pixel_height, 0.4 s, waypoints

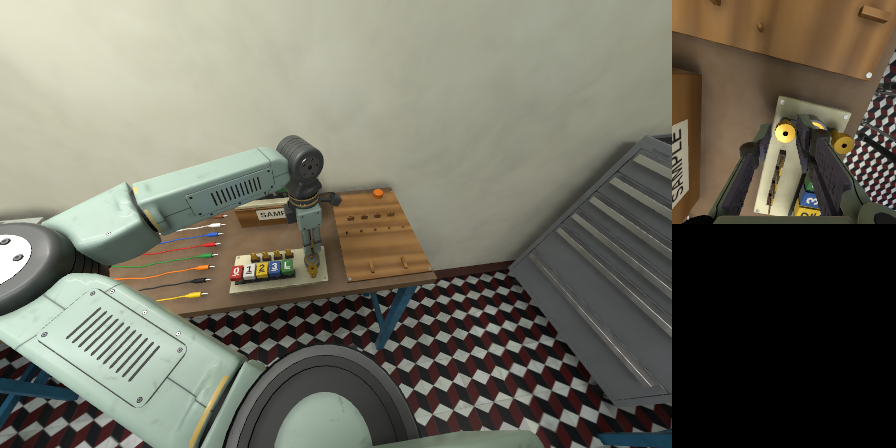R -70 467 372, -1 100 0, 36 0 -93, 32. Base. Head -7 47. Camera 516, 0 73 68, 100 0 0

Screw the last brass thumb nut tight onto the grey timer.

R309241050501388500500 B500500500 E500499
